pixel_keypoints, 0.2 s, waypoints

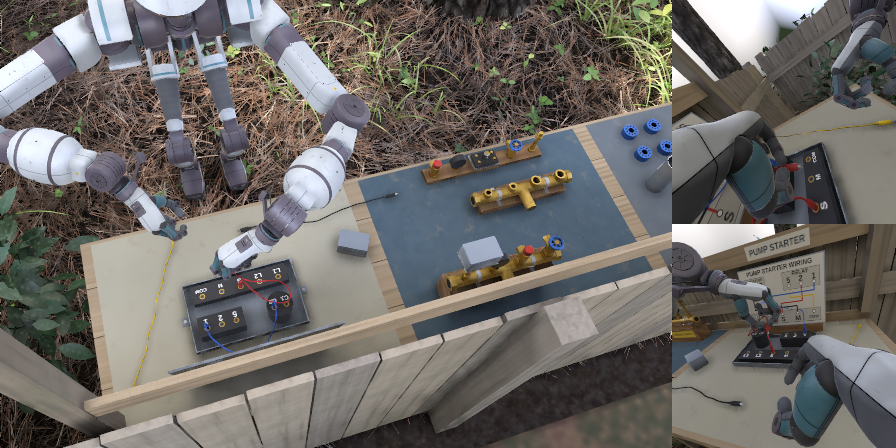R -431 -6 1755, 59 18 79, 26 88 -40, 12, tips 24 35 133, 26 81 135, 9 54 93. L -278 129 1659, -22 57 79, 82 -34 47, 0, tips 25 -44 133, 28 -69 136, 9 -56 79. Base. Camera 1701, 6 -45 -89

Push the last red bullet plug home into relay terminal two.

R313483500347486501349505499t500499500i499500500m500500500 L395548491394590485387592485t501491496i501508496m500500500 B500500500
